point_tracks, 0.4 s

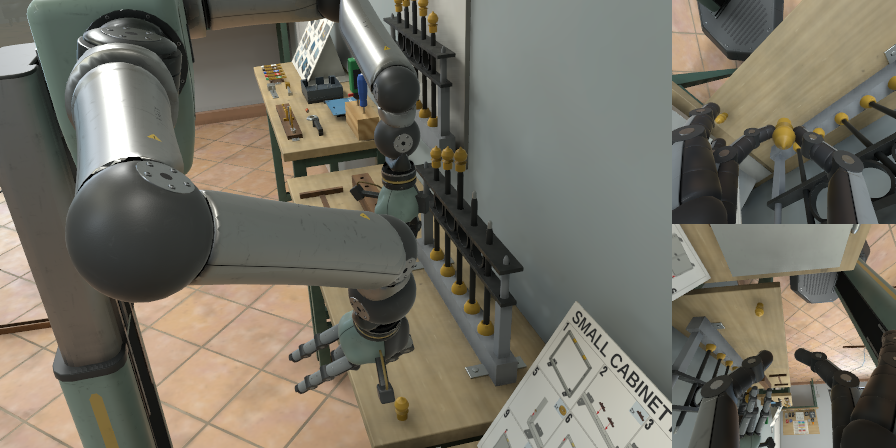R 47 196 932, -2 52 85, -98 17 -13, 24, tips 0 -22 145, 23 102 129, 0 20 147, -23 103 129. L 123 57 1190, 9 87 48, 55 -44 71, 17, tips 0 18 145, 23 -78 145, 0 -17 146, -23 -78 145. Base. Camera 1618, -8 -87 -48
0: (374.0, 327.3, 0.830)
1: (382.9, 356.4, 0.935)
2: (353.0, 362.4, 0.929)
3: (0.000, -0.022, 0.145)
4: (0.023, 0.102, 0.129)
5: (0.000, 0.020, 0.147)
6: (-0.023, 0.103, 0.129)
10: (399.0, 195.8, 1.133)
11: (406.5, 249.4, 1.203)
12: (396.8, 259.0, 1.177)
13: (0.000, 0.018, 0.145)
14: (0.023, -0.078, 0.145)
15: (0.000, -0.017, 0.146)
16: (-0.023, -0.078, 0.145)
base: (0.000, 0.000, 0.000)

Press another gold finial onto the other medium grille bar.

0: (373.7, 327.1, 0.830)
1: (382.7, 356.3, 0.935)
2: (352.9, 362.3, 0.930)
3: (0.000, -0.023, 0.145)
5: (0.000, 0.019, 0.146)
10: (422.3, 144.2, 1.098)
11: (426.6, 204.2, 1.164)
12: (420.9, 209.6, 1.148)
13: (0.000, 0.010, 0.141)
15: (0.000, -0.003, 0.141)
base: (0.000, 0.000, 0.001)
